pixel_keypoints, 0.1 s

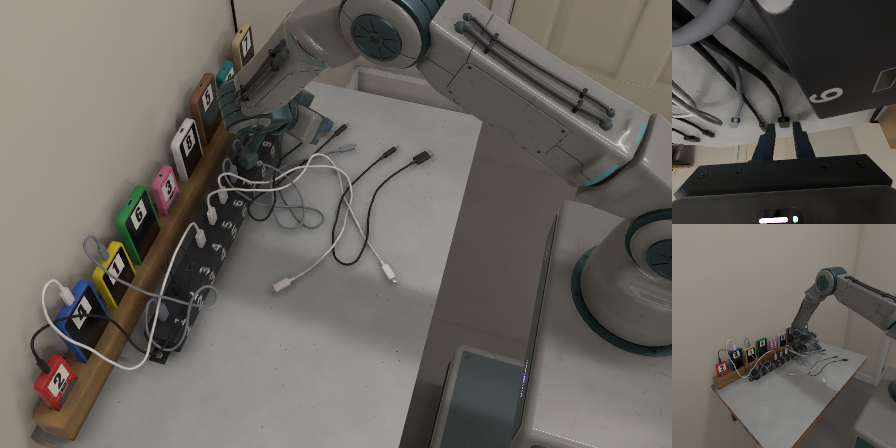R -30 -178 1199, 45 -3 89, -77 -51 37, 24. Base. Camera 891, -1 -58 -81

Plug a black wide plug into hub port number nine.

R446335503491354503473339502 B500500500
